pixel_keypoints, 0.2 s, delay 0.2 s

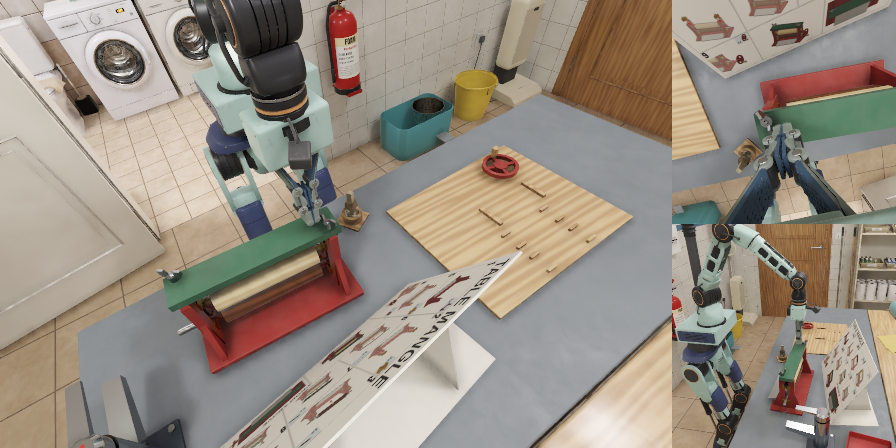R -42 -19 524, 11 66 74, -84 46 -28, 0. Base. Camera 1407, -11 -65 -75

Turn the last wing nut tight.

R483371521498460519489470517 B500500500
